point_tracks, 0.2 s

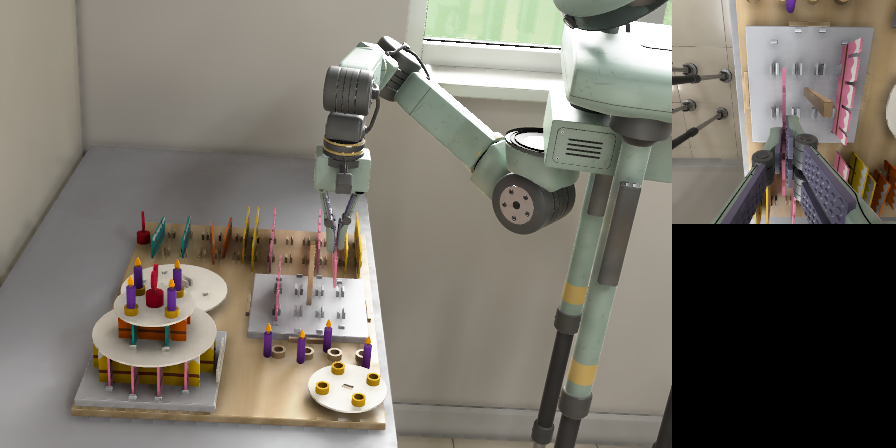R 0 22 1456, -8 90 43, -100 -6 -6, 2. Camera 1570, 7 -90 -43
0: (340.9, 167.8, 1.404)
1: (341.7, 237.3, 1.457)
2: (328.0, 236.5, 1.455)

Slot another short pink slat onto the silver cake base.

0: (347.5, 183.4, 1.389)
1: (347.6, 253.3, 1.440)
2: (335.1, 252.6, 1.439)
